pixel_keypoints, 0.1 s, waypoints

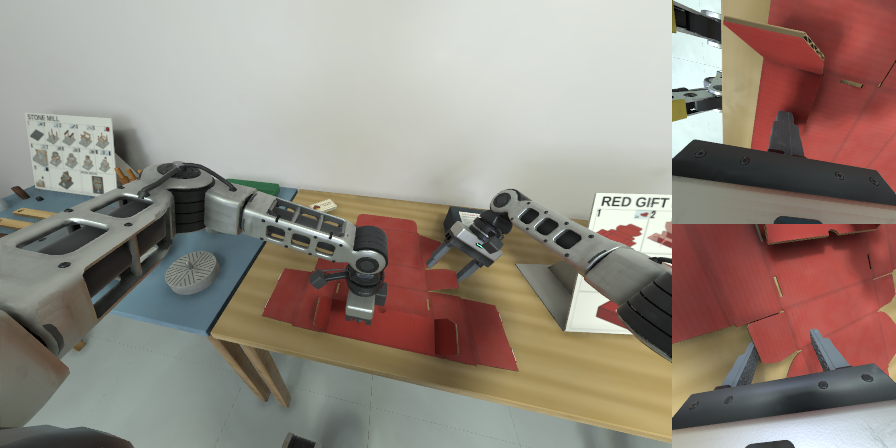R 276 120 573, -49 75 44, -85 -53 -4, 70. L 50 200 493, -1 76 64, 20 -63 75, 0. Base. Camera 1260, 0 -77 -64

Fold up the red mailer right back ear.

R625500495617568487585551503 L525588513522628515520644505 B500500500
